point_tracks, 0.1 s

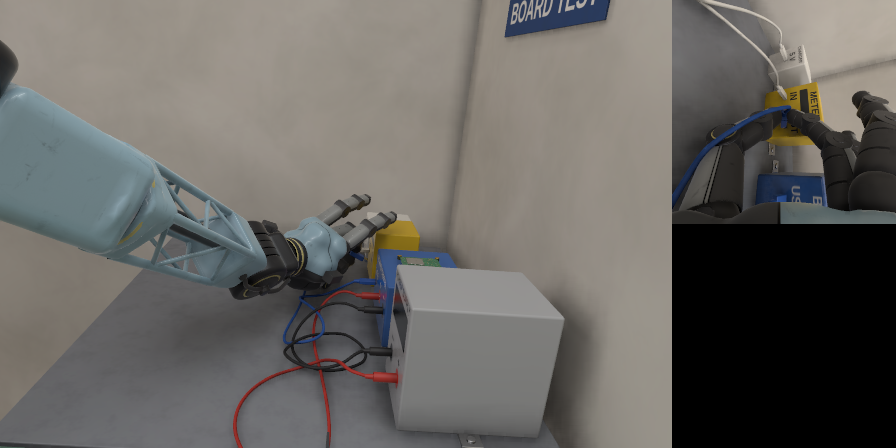R 25 53 930, 52 1 86, 47 -84 -27, 2, tips 0 -14 175, 30 94 176, 0 12 178, -30 95 176. Camera 378, 7 -95 -29
0: (311.9, 254.7, 0.828)
1: (345.6, 257.2, 0.934)
2: (351.5, 247.0, 0.927)
3: (0.000, -0.014, 0.175)
4: (0.030, 0.094, 0.176)
5: (0.000, 0.012, 0.178)
6: (-0.030, 0.095, 0.176)

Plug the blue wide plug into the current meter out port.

0: (313.5, 254.2, 0.830)
1: (347.3, 256.0, 0.936)
2: (352.5, 246.9, 0.930)
3: (0.000, -0.001, 0.170)
4: (0.030, 0.095, 0.176)
5: (0.000, -0.008, 0.168)
6: (-0.030, 0.096, 0.176)
